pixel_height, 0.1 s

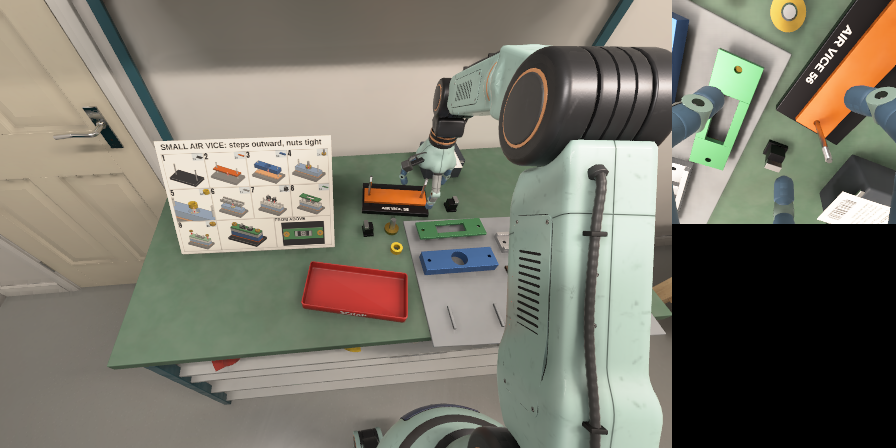R 237 562 559, 0 100 1, 1 -1 100, 97, tips 0 -57 147, 49 28 147, -49 28 147. Base. Head -5 52. Camera 700, 0 79 62, 100 0 0

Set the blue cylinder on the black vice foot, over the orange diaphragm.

R437202129498496500499t500500500i500500500m500500500 B500500500
